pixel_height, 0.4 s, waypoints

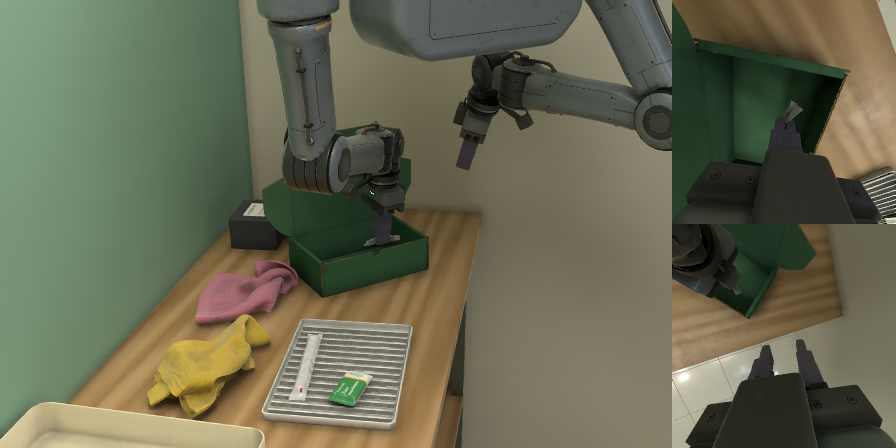R 249 537 1605, -18 93 33, 33 -26 91, 34. L 73 702 1586, -3 100 5, 46 6 -89, 2. Base. Camera 778, -1 39 92, 100 3 0

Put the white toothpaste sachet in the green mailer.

R465156242 L380260020501500500540
